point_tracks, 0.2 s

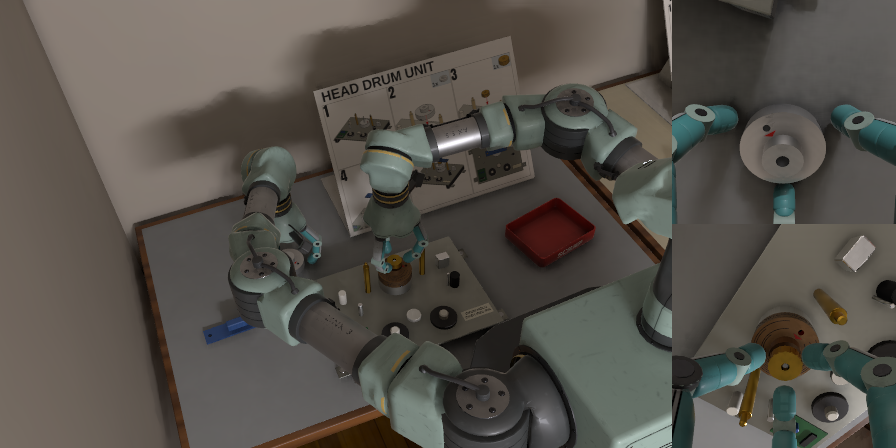R 103 57 1272, 9 68 72, 46 62 -64, 32, tips 0 -24 146, 20 12 146, -20 12 146. L -94 72 1402, 9 69 72, -42 68 -60, 76, tips 0 46 147, 39 -23 147, -40 -23 146. Base. Camera 1066, -9 -69 -72
0: (390.5, 208.0, 1.185)
1: (385.5, 245.8, 1.288)
2: (400.2, 264.5, 1.255)
3: (0.000, -0.024, 0.146)
4: (0.020, 0.012, 0.146)
5: (-0.020, 0.012, 0.146)
10: (277.8, 216.9, 1.316)
11: (275.4, 277.1, 1.373)
12: (298.0, 242.5, 1.430)
13: (0.000, 0.046, 0.147)
14: (0.039, -0.023, 0.147)
15: (-0.040, -0.023, 0.146)
base: (0.000, 0.000, 0.000)

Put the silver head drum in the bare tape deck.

0: (390.5, 208.1, 1.186)
1: (395.9, 244.9, 1.289)
2: (389.8, 266.3, 1.255)
3: (0.000, -0.023, 0.146)
4: (0.020, 0.011, 0.146)
10: (277.8, 216.8, 1.316)
11: (275.3, 277.2, 1.373)
12: (298.1, 242.3, 1.431)
13: (0.000, 0.047, 0.147)
14: (0.040, -0.023, 0.147)
15: (-0.040, -0.022, 0.146)
